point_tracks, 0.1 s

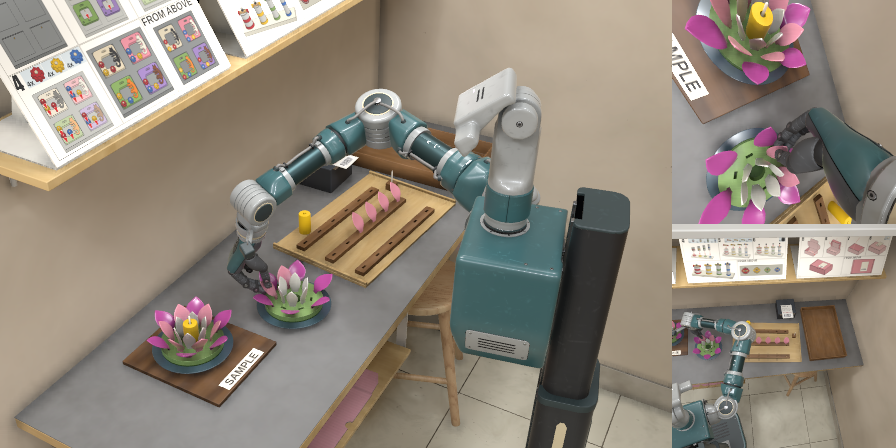R -154 130 1704, 51 64 57, -86 36 37, 0, tips 15 41 124, 23 53 125, 7 52 125, -10 43 56, -22 42 51. Base. Camera 1125, 0 -83 -56
0: (230.3, 248.9, 1.635)
1: (266.9, 282.1, 1.700)
2: (259.2, 285.1, 1.708)
3: (0.015, 0.041, 0.124)
4: (0.023, 0.053, 0.125)
5: (0.007, 0.052, 0.125)
6: (-0.010, 0.043, 0.056)
7: (-0.022, 0.042, 0.051)
base: (0.000, 0.000, 0.000)

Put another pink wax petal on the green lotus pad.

0: (236.2, 243.3, 1.642)
1: (268.7, 280.9, 1.704)
2: (260.6, 283.7, 1.710)
3: (0.017, 0.058, 0.117)
4: (0.022, 0.045, 0.122)
5: (0.005, 0.044, 0.121)
7: (-0.021, 0.041, 0.051)
